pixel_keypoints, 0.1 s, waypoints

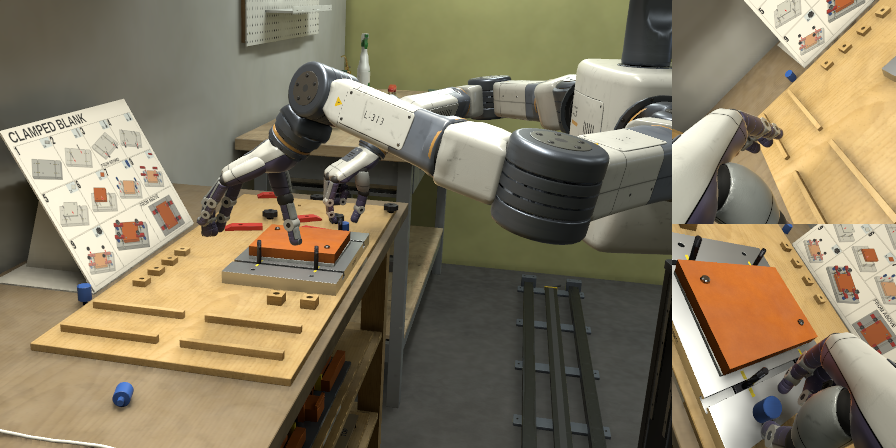R 16 -15 1530, -7 96 26, -92 4 -39, 17, tips 15 25 124, 15 69 125, 6 43 74, -10 41 66, -22 39 59. L -110 9 1066, -3 96 29, 93 13 -34, 96, tips 15 13 123, 21 -106 124, 4 -107 125, -13 -107 122, -28 -105 102. Base. Camera 494, 3 -96 -29

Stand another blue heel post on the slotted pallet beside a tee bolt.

R512349488515440487501440489t501500500i500499500m500500500r500501499l501500499 L419380500457518500382501500t500500500i500500500m500501500r500500500l500500501 B500500500
